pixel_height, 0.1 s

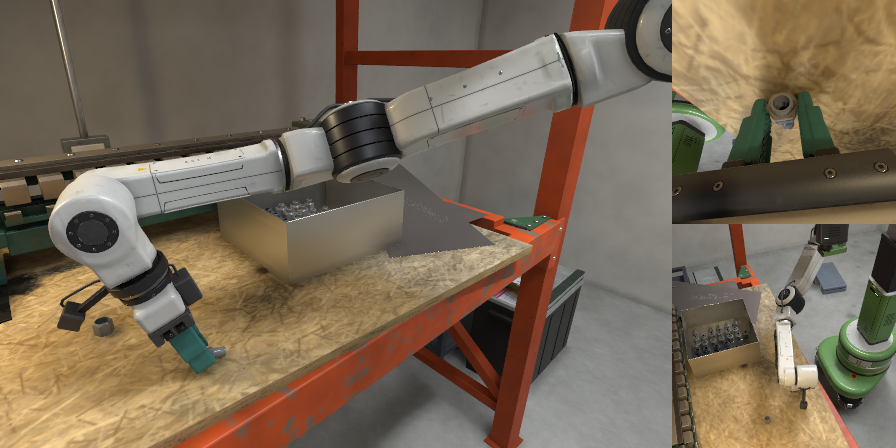R -183 369 453, 32 93 19, -50 0 87, 29. Camera 393, 0 38 93, 100 0 0

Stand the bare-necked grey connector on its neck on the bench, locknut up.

R200335042490507520471
